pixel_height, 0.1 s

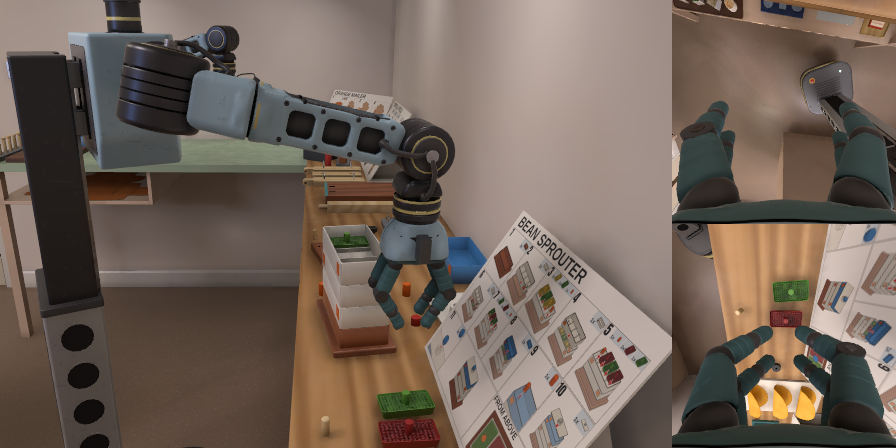R 102 352 669, -1 100 1, 99 0 12, 22, tips 19 -19 131, 19 19 131, -19 19 131, -19 -19 131. L -291 241 1517, 0 100 0, 16 0 -99, 112, tips 19 66 131, 19 -66 131, -19 -66 131, -19 66 131. Base. Camera 543, 0 32 95, 100 -1 0

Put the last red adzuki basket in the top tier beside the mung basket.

R415363135499501499499t500499500i500501500m500500500r500500500 L226124302500500500500i500500500m500500500 B500500500
